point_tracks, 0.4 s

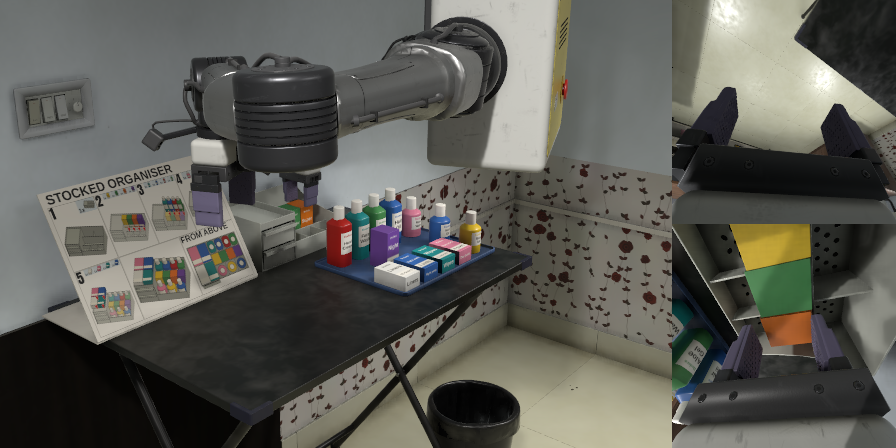R -87 -64 2041, 1 94 33, -74 -22 63, 56. L -155 -25 1168, 1 94 33, 32 -31 89, 94. Base. Camera 1467, -1 -94 -33
0: (298.6, 149.8, 2.002)
1: (310.8, 200.0, 2.017)
2: (288.8, 194.0, 2.065)
10: (220.8, 121.6, 1.128)
11: (242.4, 193.8, 1.218)
12: (206.7, 217.4, 1.117)
base: (0.000, 0.000, 0.000)

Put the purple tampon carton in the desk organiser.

0: (320.2, 136.8, 1.940)
1: (334.0, 189.0, 1.953)
2: (308.3, 182.5, 2.006)
10: (221.1, 121.7, 1.128)
11: (242.6, 193.9, 1.218)
12: (207.0, 217.5, 1.117)
